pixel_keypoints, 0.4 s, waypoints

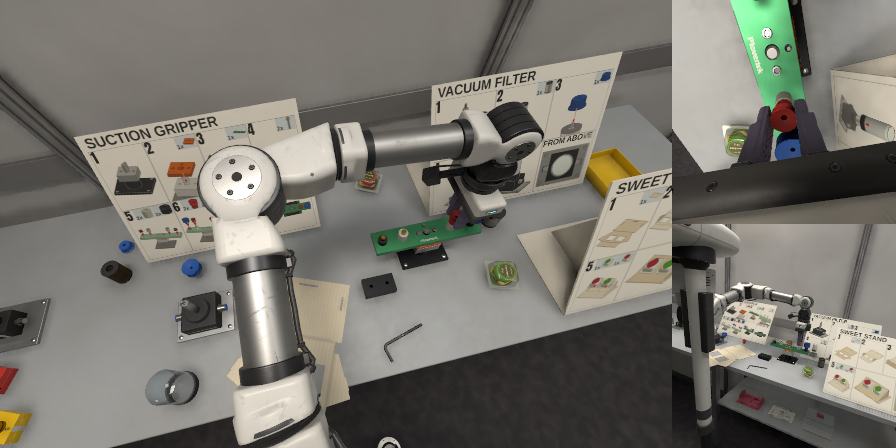R 244 -14 608, 3 49 87, -22 -85 49, 24. Base. Camera 655, -4 -49 -87

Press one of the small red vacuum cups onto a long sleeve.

R638440525618499531614487511 B500500500
